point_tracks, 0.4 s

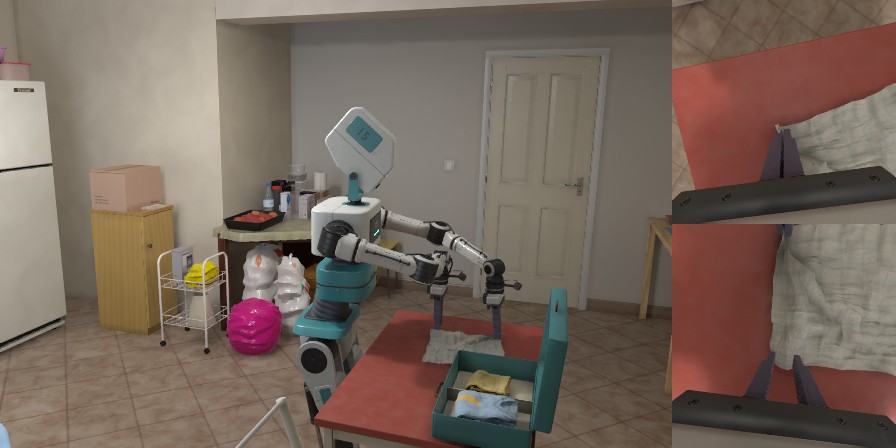R 390 384 2283, -1 98 20, -32 19 -93, 32. L 609 416 2247, 9 98 17, -39 19 -90, 2. Base. Camera 895, 0 -98 -21
0: (438.0, 293.3, 2.259)
1: (437.9, 320.8, 2.308)
2: (435.6, 325.6, 2.259)
10: (495.0, 302.8, 2.227)
11: (496.1, 334.4, 2.237)
12: (496.9, 332.3, 2.257)
base: (0.000, 0.000, 0.000)

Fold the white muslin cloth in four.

0: (438.1, 297.6, 2.271)
1: (437.8, 324.9, 2.321)
2: (435.9, 329.7, 2.272)
10: (495.0, 302.9, 2.227)
11: (496.1, 334.4, 2.238)
12: (496.9, 332.5, 2.256)
